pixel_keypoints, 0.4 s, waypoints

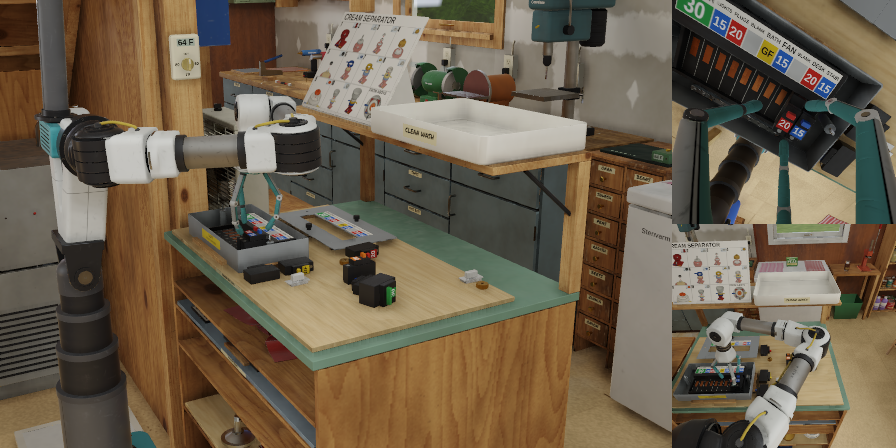R -211 3 1993, -4 93 36, 48 33 -81, 70, tips 0 -42 200, 35 21 199, -36 21 200. Base. Camera 1558, -1 -95 -30

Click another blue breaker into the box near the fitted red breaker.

R443419462427478469455504458t500483500i515508500m486508500 B500500500
